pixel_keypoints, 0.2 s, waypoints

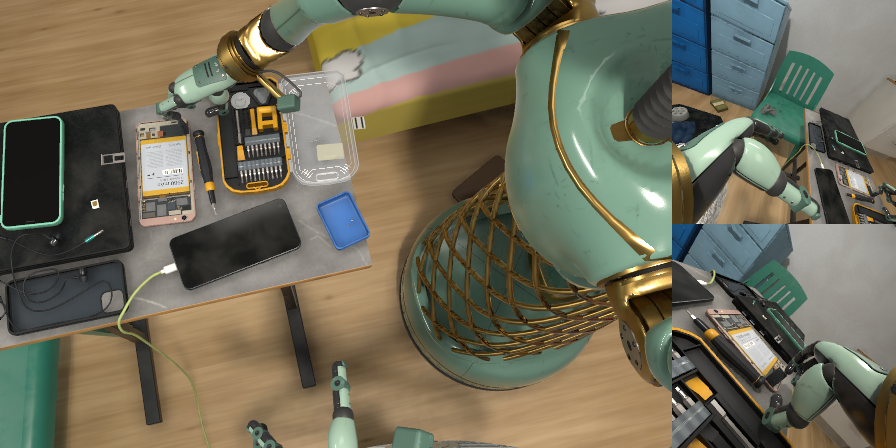R -197 -147 914, -28 36 89, -93 15 -35, 19, tips 13 17 90, 14 62 92, 6 37 62. L -35 166 619, -38 -64 67, 78 -61 -14, 81, tips 13 10 103, 18 -89 104, 3 -89 105. Camera 853, 0 -30 -95

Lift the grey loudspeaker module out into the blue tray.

R367265501375338502342342500t500500500i499500500m500500500 L512900500
